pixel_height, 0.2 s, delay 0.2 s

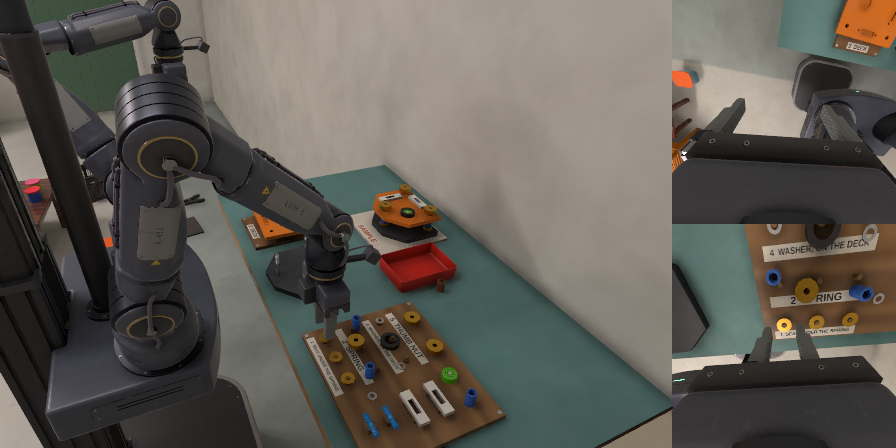R -9 619 613, -1 100 0, 40 0 -91, 34. L -398 387 1139, 0 100 0, 49 0 -87, 110. Base. Camera 663, 1 54 84, 100 -2 0

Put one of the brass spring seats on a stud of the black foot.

R324332022500500500500 L178108276
